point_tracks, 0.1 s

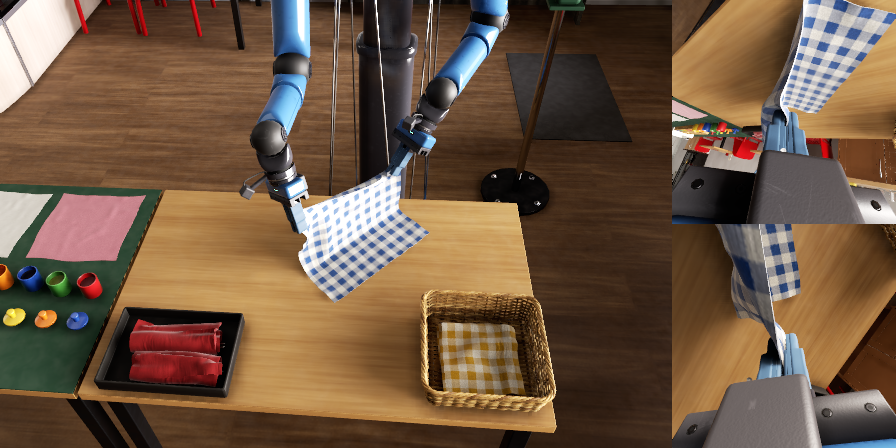R -85 4 1359, 27 85 46, 58 24 -78, 6. L 148 -139 1500, -49 81 33, 64 59 -49, 2. Base. Camera 1156, -3 -70 -72
0: (282.4, 179.2, 1.304)
1: (295.3, 223.5, 1.369)
2: (301.4, 226.2, 1.349)
10: (417.8, 128.5, 1.460)
11: (395.7, 171.2, 1.495)
12: (389.8, 166.5, 1.506)
base: (0.000, 0.000, 0.000)

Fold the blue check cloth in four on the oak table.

0: (281.8, 182.9, 1.311)
1: (294.4, 226.3, 1.377)
2: (300.0, 229.1, 1.359)
10: (416.8, 131.5, 1.469)
11: (394.7, 173.5, 1.506)
12: (389.4, 169.2, 1.515)
